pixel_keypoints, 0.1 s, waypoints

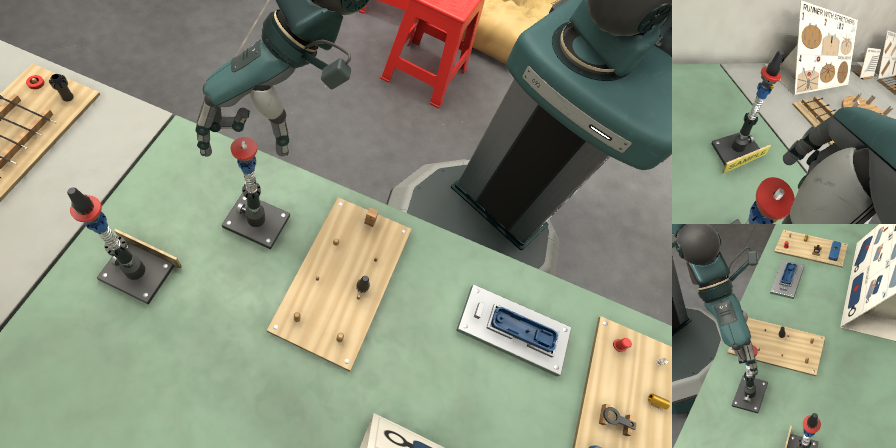R -119 -99 619, -6 68 73, -99 2 -10, 56, tips 15 -2 125, 15 94 126, 6 44 74. Camera 718, 7 -46 -89

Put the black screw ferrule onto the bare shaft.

R400230452434367460384369461t500512500i500490500m500500499
